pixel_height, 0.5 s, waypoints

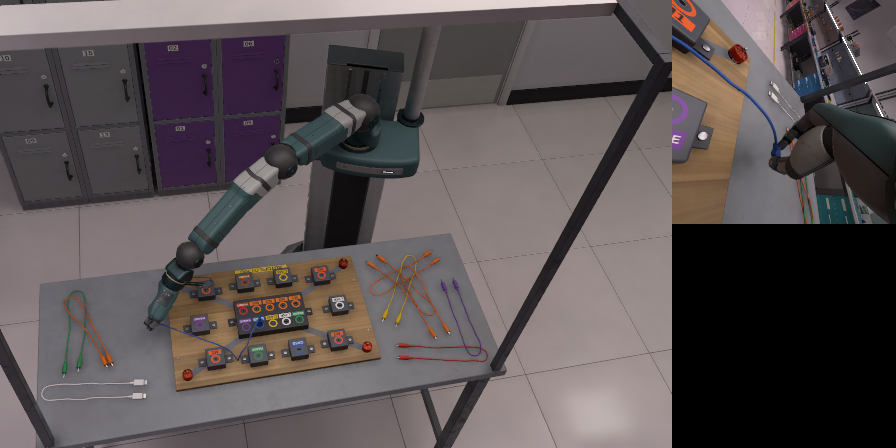R -338 1788 1075, -37 93 5, -34 -8 -94, 5, tips 15 33 124, 16 61 125, 7 44 65. Base. Camera 1846, 8 77 63, 100 -10 0

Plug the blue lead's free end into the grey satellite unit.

R151315138473528479495t500505499i500496499m500500498 B500500500
